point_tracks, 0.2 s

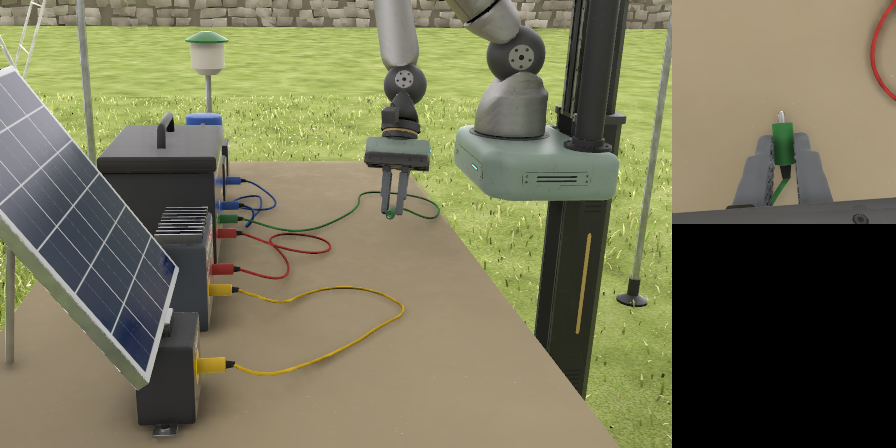R 99 -29 1362, -11 99 -11, -97 -9 21, 14. Base. Camera 1230, 2 -95 -31
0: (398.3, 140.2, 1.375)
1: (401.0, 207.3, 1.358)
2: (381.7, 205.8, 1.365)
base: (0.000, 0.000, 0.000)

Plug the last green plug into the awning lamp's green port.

0: (377.1, 132.8, 1.403)
1: (372.6, 198.0, 1.387)
2: (362.0, 196.8, 1.394)
